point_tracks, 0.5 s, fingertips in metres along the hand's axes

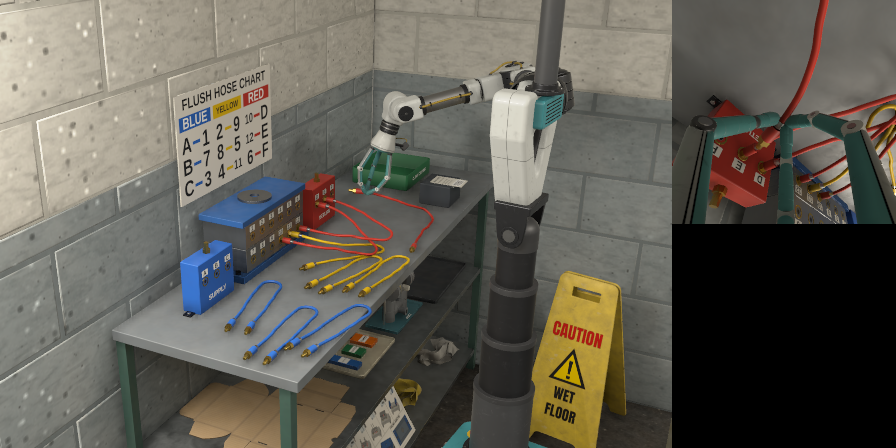R 97 -104 2645, -32 90 30, -4 31 -95, 3, tips 0 -12 198, 4 5 197, -2 5 196. Base. Camera 1027, 1 -93 -38
0: (378.0, 155.6, 2.609)
1: (365.3, 189.4, 2.656)
2: (365.3, 191.3, 2.634)
3 thumb: (0.000, -0.012, 0.198)
4 index: (0.004, 0.005, 0.197)
5 middle: (-0.002, 0.005, 0.196)
base: (0.000, 0.000, 0.000)

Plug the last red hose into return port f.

0: (365.6, 163.5, 2.639)
1: (354.4, 194.2, 2.709)
2: (347.6, 197.1, 2.663)
3 thumb: (0.000, 0.014, 0.187)
4 index: (-0.024, -0.014, 0.180)
5 middle: (0.022, -0.012, 0.182)
